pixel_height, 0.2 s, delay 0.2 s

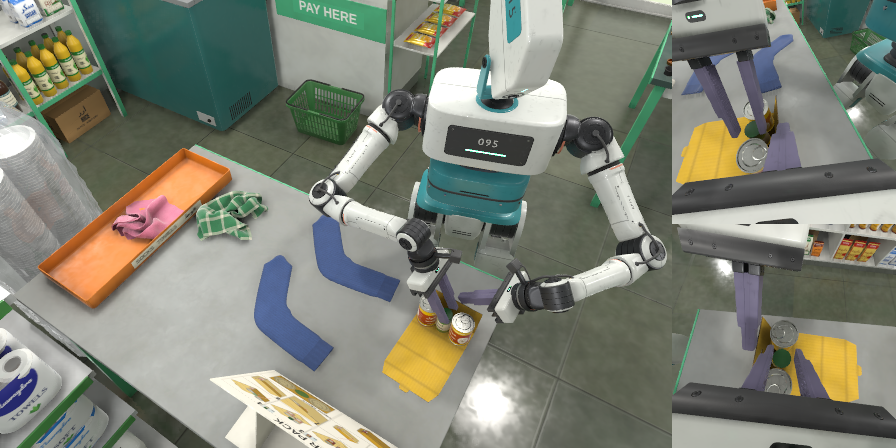R 245 1079 609, 38 88 -28, -59 0 -81, 39. L 295 1082 651, -58 70 42, 59 0 81, 0. Base. Camera 1172, -3 76 65, 100 4 0

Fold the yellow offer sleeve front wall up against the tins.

R428331089498500497484 L463298089 B500500500
